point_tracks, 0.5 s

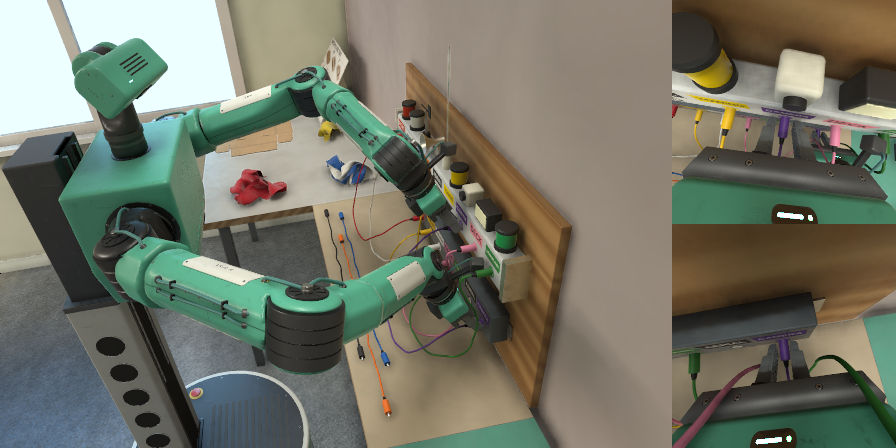R 292 206 1088, 64 58 51, 17 54 -82, 18. L 250 -4 1090, 64 58 51, 16 54 -82, 24. Base. Camera 913, -10 -82 -56
0: (442.5, 291.1, 1.027)
1: (469.2, 313.6, 1.103)
2: (476.2, 326.2, 1.072)
10: (420.8, 186.9, 1.029)
11: (456.0, 227.0, 1.072)
12: (448.7, 215.8, 1.108)
base: (0.000, 0.000, 0.000)

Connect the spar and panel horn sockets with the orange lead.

0: (442.3, 291.2, 1.026)
1: (468.8, 312.4, 1.105)
2: (477.1, 327.0, 1.068)
10: (418.4, 186.1, 1.027)
11: (454.0, 226.2, 1.069)
12: (446.7, 215.0, 1.105)
